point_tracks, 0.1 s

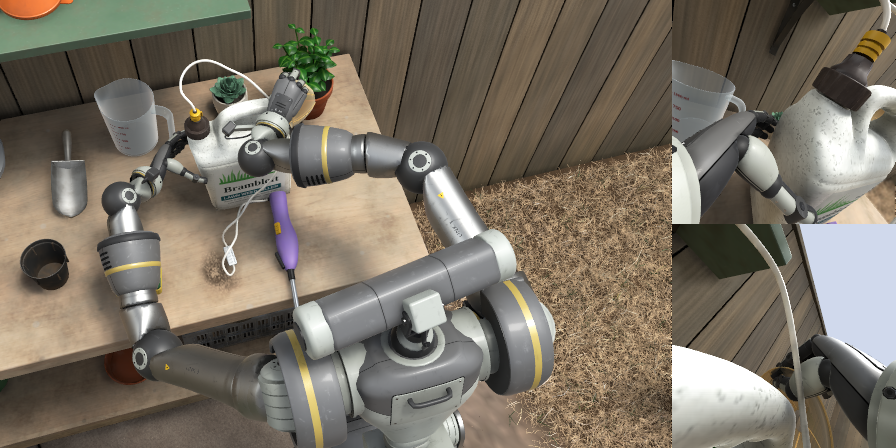R -90 -288 1610, 21 -47 86, 34 -79 -51, 0, tips 14 37 103, 21 45 106, 5 45 106, -9 37 47, -18 35 43. L -284 -141 1673, 88 -4 48, 28 84 -46, 81, tips 12 20 98, 17 -102 96, 3 -100 100, -11 -96 98, -23 -92 83. Camera 1556, 6 -49 -87
0: (274.0, 99.2, 1.507)
1: (288.6, 83.7, 1.615)
2: (291.8, 74.9, 1.605)
3: (0.014, 0.037, 0.103)
4: (0.021, 0.045, 0.106)
5: (0.005, 0.045, 0.106)
6: (-0.009, 0.037, 0.047)
7: (-0.018, 0.035, 0.043)
10: (141.4, 155.4, 1.616)
11: (203.6, 175.2, 1.650)
12: (193.6, 136.4, 1.696)
13: (0.012, 0.020, 0.098)
14: (0.017, -0.102, 0.096)
15: (0.003, -0.100, 0.100)
16: (-0.011, -0.096, 0.098)
17: (-0.023, -0.092, 0.083)

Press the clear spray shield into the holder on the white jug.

0: (273.9, 104.4, 1.518)
1: (288.3, 88.9, 1.627)
2: (291.4, 80.2, 1.617)
3: (0.022, 0.077, 0.070)
4: (0.012, 0.018, 0.090)
5: (0.003, 0.021, 0.088)
6: (-0.009, 0.036, 0.047)
10: (144.2, 154.8, 1.617)
11: (206.4, 174.5, 1.652)
12: (196.2, 135.7, 1.697)
13: (0.013, 0.017, 0.099)
14: (0.018, -0.094, 0.099)
15: (0.003, -0.092, 0.102)
16: (-0.011, -0.094, 0.099)
17: (-0.024, -0.094, 0.081)
